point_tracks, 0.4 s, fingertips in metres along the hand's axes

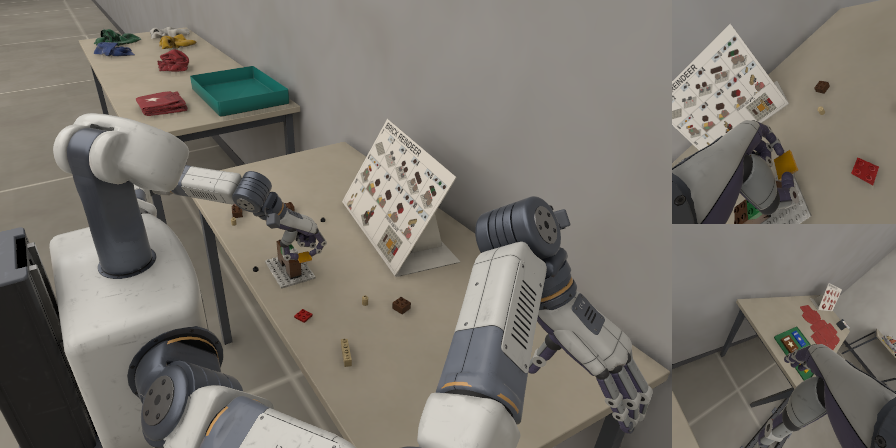R 302 200 660, 2 85 53, 80 30 -52, 96, tips 15 -12 123, 21 106 124, 4 106 125, -13 107 122, -28 104 102. L -77 83 1301, 3 87 50, -93 20 -29, 16, tips 17 -25 107, 18 -67 109, 6 -45 63, -10 -43 56, -22 -42 51. Base. Camera 853, -2 -85 -53
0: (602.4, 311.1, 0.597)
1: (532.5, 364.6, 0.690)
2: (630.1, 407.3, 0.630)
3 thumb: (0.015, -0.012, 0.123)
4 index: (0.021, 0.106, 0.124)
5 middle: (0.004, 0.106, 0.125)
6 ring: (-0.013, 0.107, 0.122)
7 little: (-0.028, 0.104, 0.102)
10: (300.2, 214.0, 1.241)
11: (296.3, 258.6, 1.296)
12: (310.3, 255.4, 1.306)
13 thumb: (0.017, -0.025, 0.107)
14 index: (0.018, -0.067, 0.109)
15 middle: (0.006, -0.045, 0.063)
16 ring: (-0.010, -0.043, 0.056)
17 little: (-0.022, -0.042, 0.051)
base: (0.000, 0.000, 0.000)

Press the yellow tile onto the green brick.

0: (602.6, 311.1, 0.597)
1: (532.8, 364.7, 0.690)
2: (630.4, 407.4, 0.630)
10: (284.1, 199.3, 1.314)
11: (284.0, 241.7, 1.370)
12: (291.7, 239.7, 1.377)
13 thumb: (0.017, -0.034, 0.103)
14 index: (0.019, -0.057, 0.104)
15 middle: (0.006, -0.045, 0.064)
16 ring: (-0.010, -0.042, 0.056)
